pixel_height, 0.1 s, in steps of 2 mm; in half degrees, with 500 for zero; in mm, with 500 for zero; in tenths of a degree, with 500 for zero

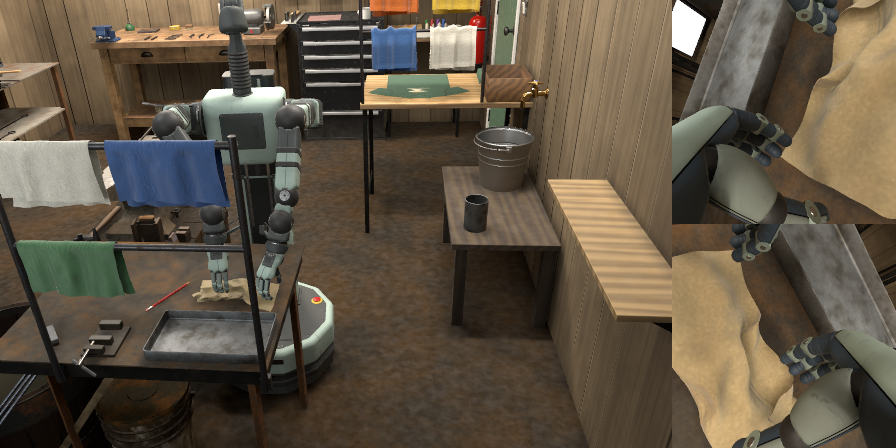R -370 943 1441, -3 95 32, 9 32 -94, 74, tips 13 -4 104, 18 83 105, 3 82 106, -11 82 102. L -229 955 1399, 12 98 17, 55 -21 81, 55, tips 12 -5 105, 18 -73 105, 3 -73 105, -11 -74 103. Base. Camera 1724, -2 47 88, 100 4 0

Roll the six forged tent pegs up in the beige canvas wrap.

R225278388506500501506t500496500i500504500m500504500r500505500 L272288381503500499507t500504500i500496500m500495500r500495500 B500500500
